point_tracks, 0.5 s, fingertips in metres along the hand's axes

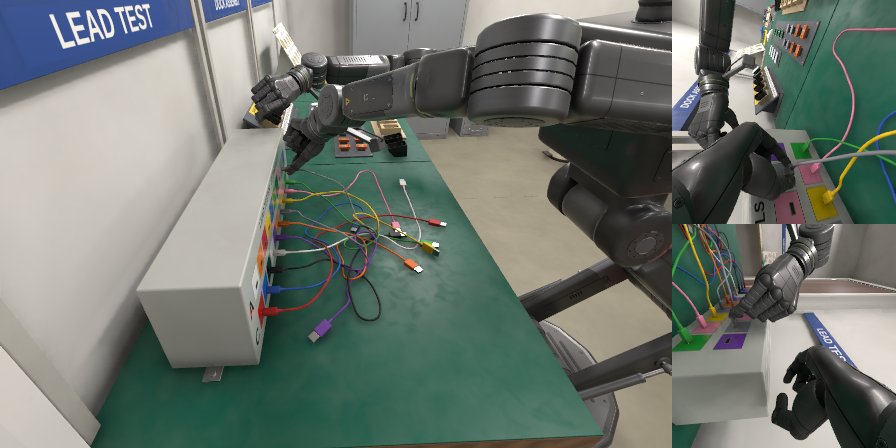R -190 -242 820, -78 62 4, 12 21 -97, 6, tips 17 31 106, 18 62 108, 6 43 74, -10 40 66, -21 39 59. L -95 -130 783, -58 66 47, 6 61 -79, 5, tips 12 -30 125, 17 -54 124, 7 -46 61, -11 -44 55, -22 -43 50. Base. Camera 431, -2 -83 -56
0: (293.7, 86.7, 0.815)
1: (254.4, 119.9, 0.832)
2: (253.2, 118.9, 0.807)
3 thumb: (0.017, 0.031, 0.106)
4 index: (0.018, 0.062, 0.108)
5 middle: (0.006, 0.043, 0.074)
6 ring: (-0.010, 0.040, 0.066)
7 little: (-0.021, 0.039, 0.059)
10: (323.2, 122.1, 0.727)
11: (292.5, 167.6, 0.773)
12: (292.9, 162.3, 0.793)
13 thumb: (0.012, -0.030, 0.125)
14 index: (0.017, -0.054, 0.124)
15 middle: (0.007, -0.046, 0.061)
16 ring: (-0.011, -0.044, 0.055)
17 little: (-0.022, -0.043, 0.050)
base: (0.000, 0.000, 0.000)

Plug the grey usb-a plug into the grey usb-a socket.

0: (293.4, 86.9, 0.815)
1: (254.2, 120.1, 0.832)
2: (253.0, 119.2, 0.807)
3 thumb: (0.017, 0.031, 0.107)
5 middle: (0.006, 0.043, 0.073)
10: (322.5, 122.4, 0.727)
11: (291.8, 167.3, 0.775)
12: (292.1, 163.1, 0.791)
13 thumb: (0.024, -0.088, 0.085)
14 index: (0.028, -0.010, 0.087)
15 middle: (0.007, -0.045, 0.062)
17 little: (-0.022, -0.042, 0.051)
base: (0.000, 0.000, 0.001)
